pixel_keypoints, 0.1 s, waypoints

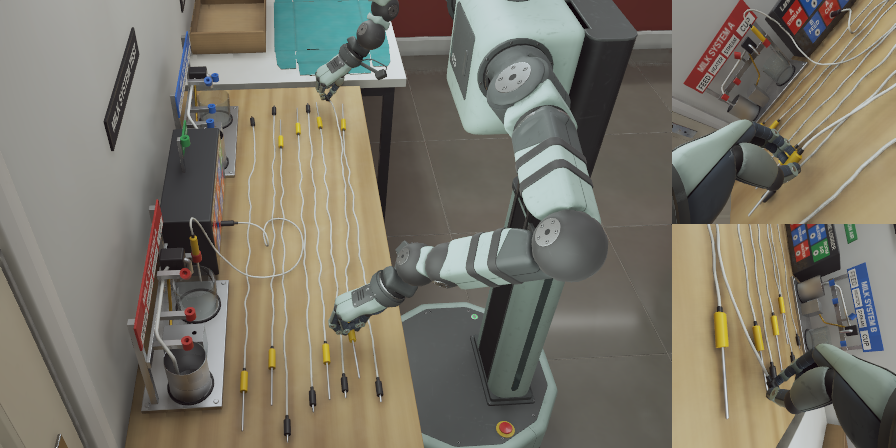R -26 -333 1815, -19 49 85, -87 33 -38, 0, tips 13 29 104, 13 47 106, 6 37 55, -9 32 49. L 28 184 1251, -4 70 71, 100 -4 9, 7, tips 13 -31 103, 19 -51 104, 5 -50 104, -9 -37 47. Base. Camera 1039, 1 -73 -68

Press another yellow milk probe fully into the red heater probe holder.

R493237468486287469481289470t503520492i504480491m500500500r500501501 L510554458508615468497616467t501484494i499509497m500507497r500501501 B501499500
